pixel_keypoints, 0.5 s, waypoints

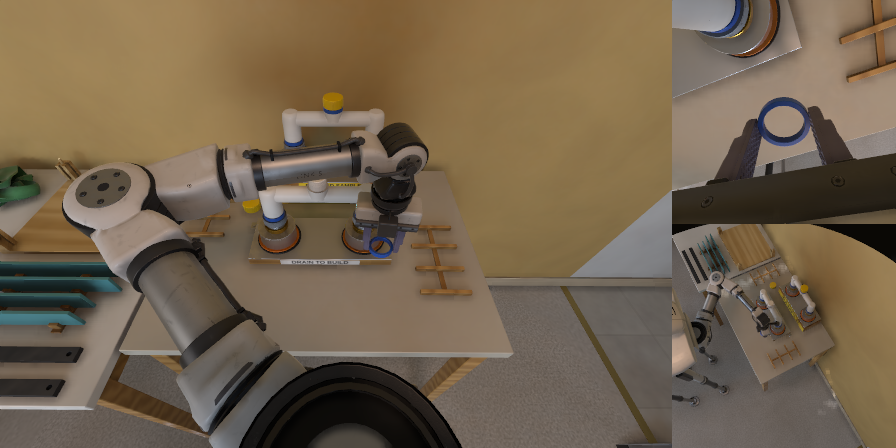R 93 41 588, 0 66 75, 99 10 -8, 49. Base. Camera 1421, 0 -66 -75

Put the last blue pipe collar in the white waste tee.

R484314445471403453503406454 B500500500
